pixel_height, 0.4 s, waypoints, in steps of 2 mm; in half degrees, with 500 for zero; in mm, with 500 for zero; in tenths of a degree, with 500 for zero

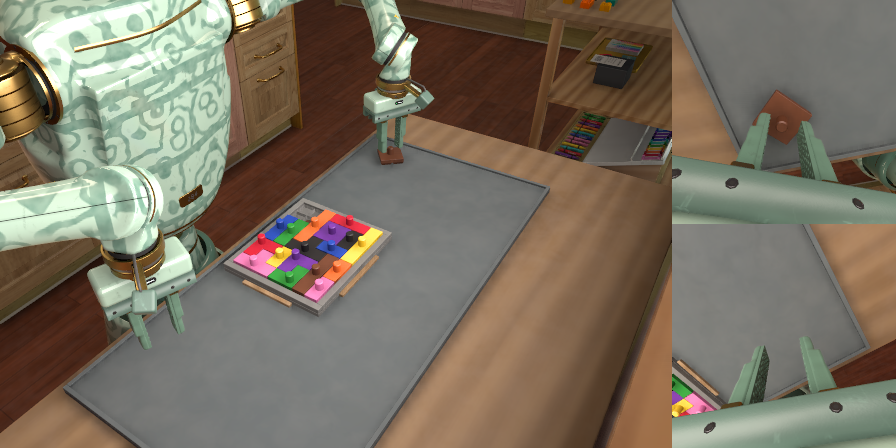R -246 574 511, 0 100 0, -83 0 -56, 34. L 96 642 1082, -1 100 0, -88 -1 -48, 30. Base. Camera 1491, -2 62 78, 100 3 0

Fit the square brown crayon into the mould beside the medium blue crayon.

R160329459500501501500 L390149416500500500492 B500501500
